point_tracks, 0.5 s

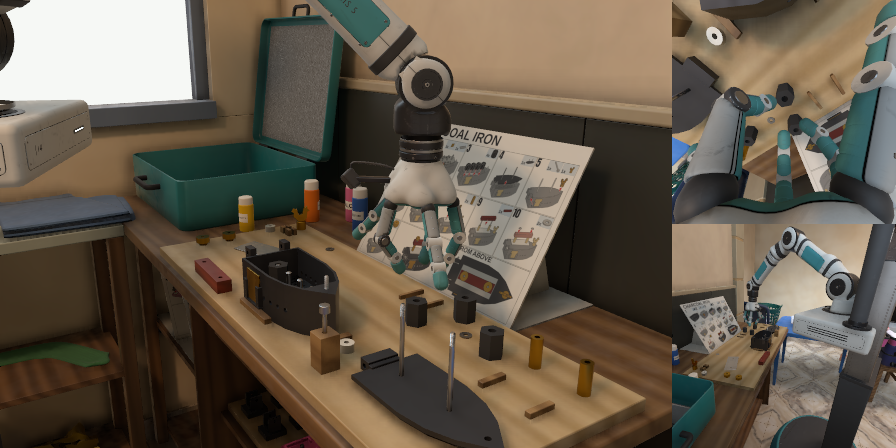R 117 53 903, 0 96 29, 90 -13 41, 41, tips 0 -28 147, 113 -37 129, 17 23 146, -17 23 147, -113 -37 129. Base. Camera 428, -1 -96 -29
0: (419.1, 178.3, 0.868)
1: (397.9, 263.1, 0.890)
2: (434.0, 256.7, 0.916)
3: (0.000, -0.028, 0.147)
4: (0.113, -0.037, 0.129)
5: (0.017, 0.023, 0.146)
6: (-0.017, 0.023, 0.147)
7: (-0.113, -0.037, 0.129)
base: (0.000, 0.000, 0.000)

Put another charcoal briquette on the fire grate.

0: (418.4, 189.1, 0.874)
1: (397.5, 273.1, 0.896)
2: (433.6, 266.5, 0.920)
4: (0.113, -0.036, 0.130)
